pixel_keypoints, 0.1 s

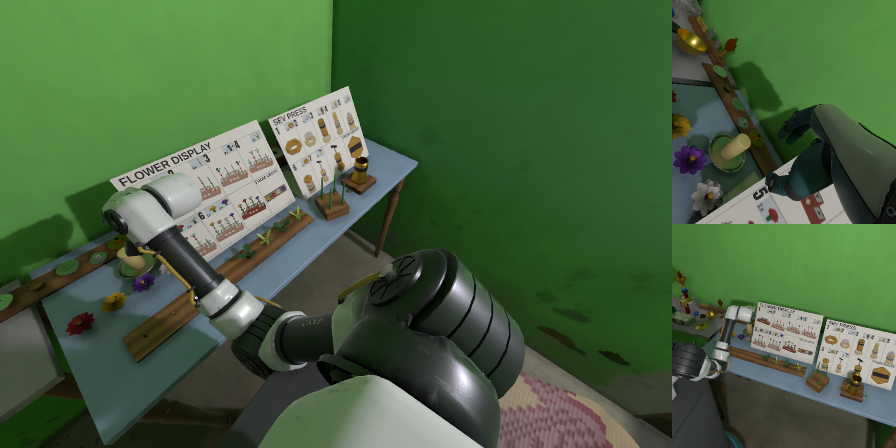R -464 9 570, -37 42 83, -91 -33 -24, 47, tips 15 17 124, 24 79 125, 6 79 125, -9 40 66, -21 39 59. Base. Head -56 47. Camera 645, 4 -66 -75

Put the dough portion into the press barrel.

R259486522303519530265516517t500496500i500501500m500502501r500500500l500500500 B500500500
